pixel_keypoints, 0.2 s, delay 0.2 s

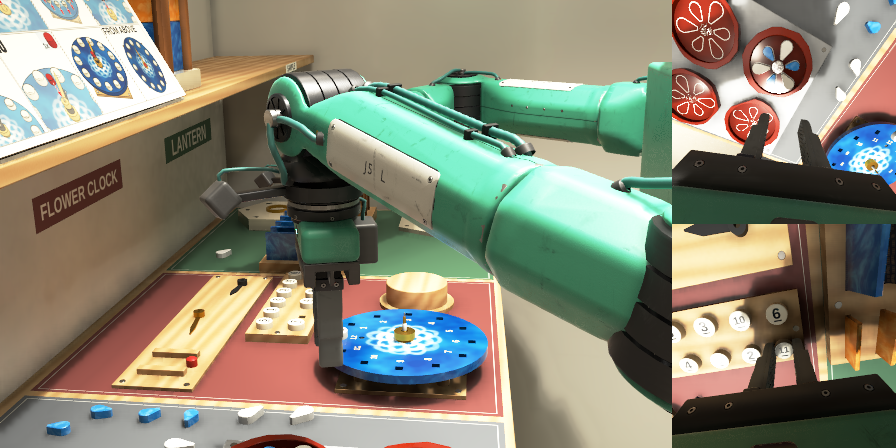R -22 74 1279, 3 96 27, 16 -27 95, 21. L -7 107 736, 3 96 26, -11 -26 96, 36. Base. Camera 435, -3 -96 -26

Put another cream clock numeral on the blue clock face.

R483438491484553499486546484 L487484500 B500500500
